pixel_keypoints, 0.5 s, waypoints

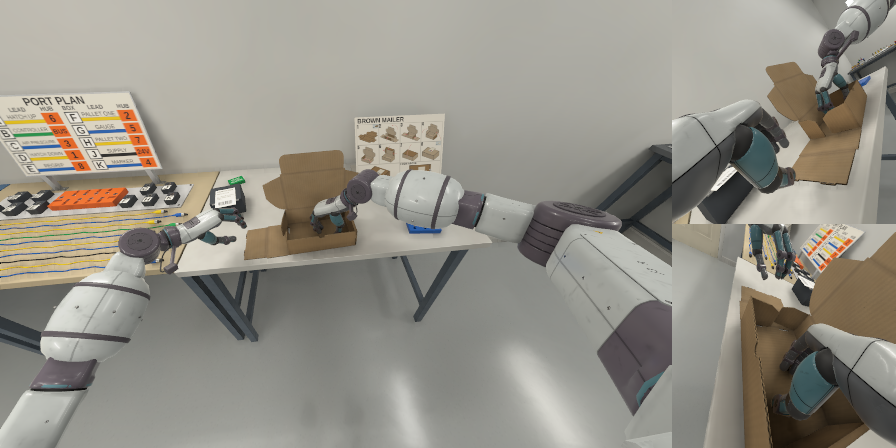R -32 27 836, 0 71 71, -92 -28 27, 46, tips 21 24 153, 29 89 154, 6 92 154. L -344 25 770, 41 24 88, -53 85 1, 37, tips 21 -29 153, 30 -87 155, 6 -86 154. Base. Head -7 45. Camera 1482, 0 -71 -71

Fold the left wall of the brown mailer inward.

R490477508500517506482509509t500500501i500502500m500500500 L376510539403530533409513534t500499500i500500500 B500500500
